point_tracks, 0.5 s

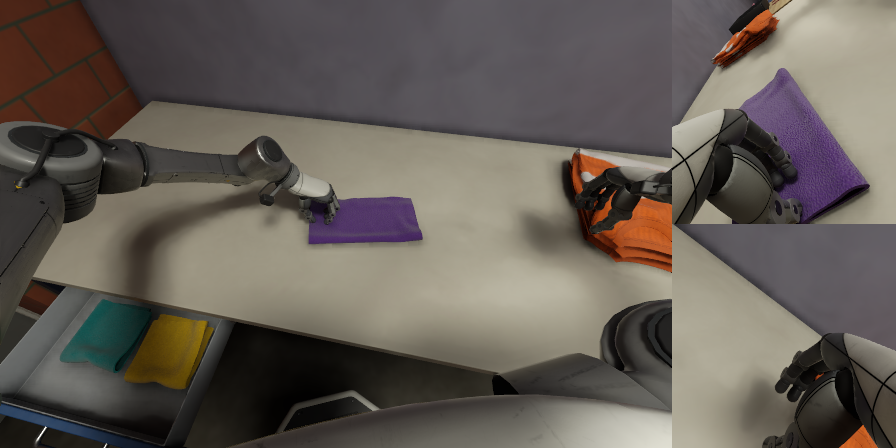R 510 -18 562, 0 62 79, 21 -77 60, 46, tips 14 20 134, 25 82 135, 6 82 135, -11 82 131. L -44 -15 764, 3 61 79, -100 9 -2, 20, tips 16 -32 134, 25 -68 135, 6 -69 135, -11 -69 131. Base. Head -12 52. Camera 1436, 0 -61 -79
0: (640.9, 168.0, 0.468)
1: (595.3, 227.0, 0.542)
2: (584.5, 202.4, 0.582)
3: (0.014, 0.020, 0.134)
4: (0.025, 0.082, 0.135)
5: (0.006, 0.082, 0.135)
6: (-0.011, 0.082, 0.131)
10: (314.9, 185.8, 0.669)
11: (311.5, 218.0, 0.764)
12: (326.2, 216.7, 0.765)
13: (0.016, -0.032, 0.134)
14: (0.025, -0.068, 0.135)
15: (0.006, -0.069, 0.135)
16: (-0.011, -0.069, 0.131)
base: (0.000, 0.000, 0.000)
head: (-0.209, 0.907)

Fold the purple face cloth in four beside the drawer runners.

0: (640.9, 168.0, 0.468)
1: (595.3, 226.9, 0.542)
2: (584.5, 202.4, 0.582)
3: (0.013, 0.021, 0.134)
10: (284.6, 184.9, 0.673)
11: (286.3, 217.1, 0.767)
12: (297.6, 215.7, 0.769)
13: (0.016, -0.041, 0.132)
14: (0.024, -0.064, 0.134)
15: (0.006, -0.068, 0.135)
16: (-0.011, -0.064, 0.131)
head: (-0.207, 0.908)
